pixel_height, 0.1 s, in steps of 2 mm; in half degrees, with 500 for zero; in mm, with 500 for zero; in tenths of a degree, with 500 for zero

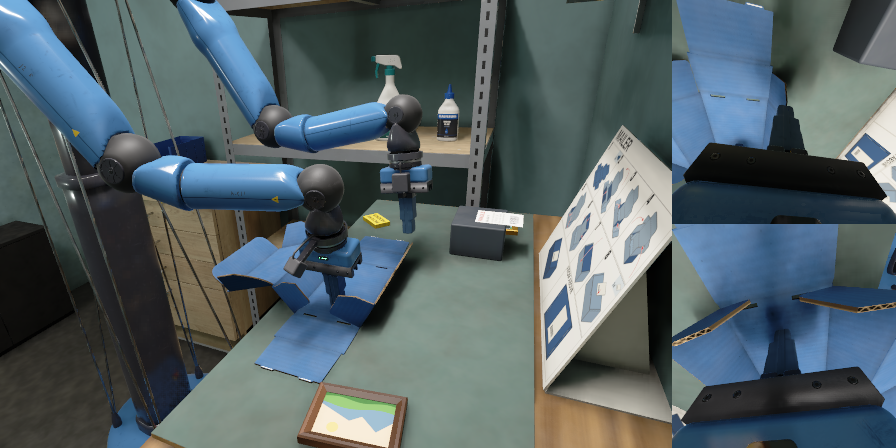R -19 414 634, 7 99 15, -91 0 42, 0. L 132 340 770, 4 98 -18, 90 -11 -41, 0. Base. Camera 1320, -2 39 92, 100 5 0

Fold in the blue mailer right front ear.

R337301448500500500500 L409226489500500500501 B500500500
